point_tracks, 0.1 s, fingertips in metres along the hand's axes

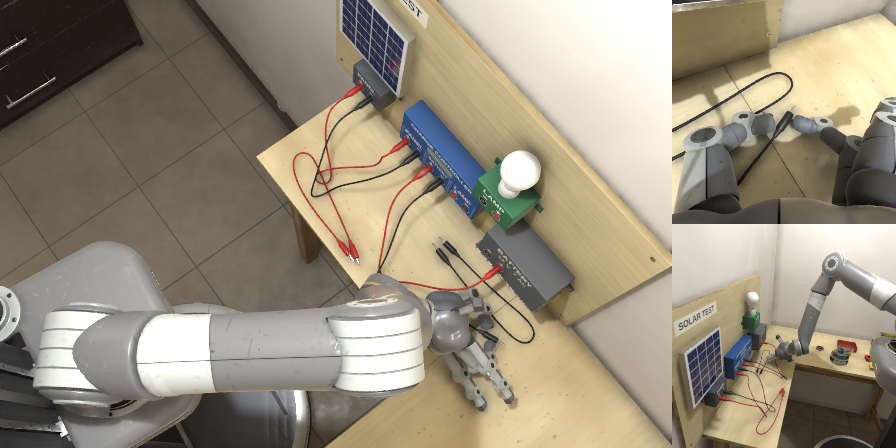R 291 210 1377, 78 27 57, 1 89 -45, 21, tips 0 -23 157, 30 122 159, 0 21 160, -30 125 157. Base. Camera 1388, 0 -30 -95
0: (445.6, 321.9, 1.309)
1: (488.7, 324.1, 1.386)
2: (491.0, 345.1, 1.368)
3 thumb: (0.000, -0.023, 0.157)
4 index: (0.030, 0.122, 0.159)
5 middle: (0.000, 0.021, 0.160)
6 ring: (-0.030, 0.125, 0.157)
base: (0.000, 0.000, 0.000)

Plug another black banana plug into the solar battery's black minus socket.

0: (445.6, 321.2, 1.313)
1: (488.9, 325.9, 1.388)
2: (490.3, 345.1, 1.371)
3 thumb: (0.000, -0.021, 0.158)
4 index: (0.030, 0.125, 0.156)
5 middle: (0.000, 0.018, 0.160)
